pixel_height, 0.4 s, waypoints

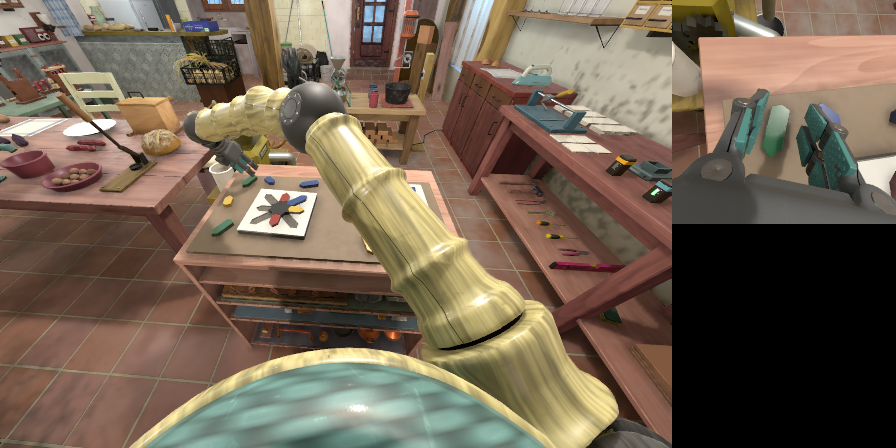R -353 474 786, 24 86 46, 89 -1 -45, 46. Head -9 45. Camera 553, 0 71 70, 100 0 0

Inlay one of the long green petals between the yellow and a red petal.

R248174048502496500500
